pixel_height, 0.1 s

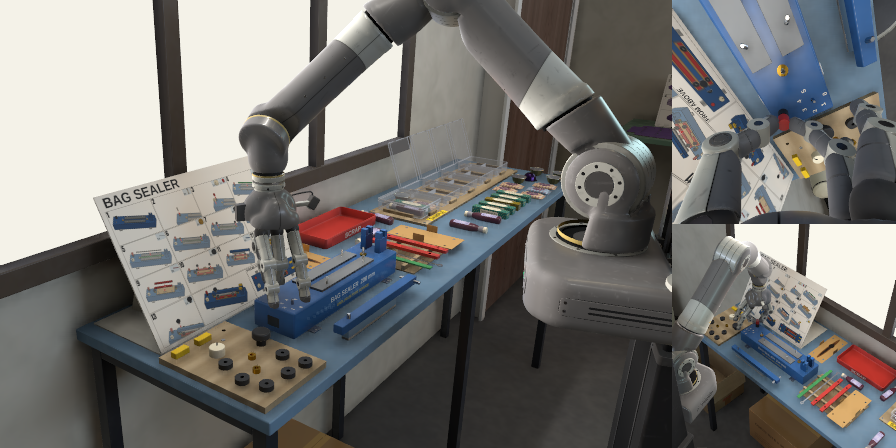R -111 509 1106, 2 100 -4, 44 -4 -90, 11, tips 0 -18 175, 30 95 176, 0 16 177, -30 95 176. Base. Camera 595, 1 34 94, 100 -3 0

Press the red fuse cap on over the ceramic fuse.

R270278080500500500489t500527486i500500500m500459476r500500500
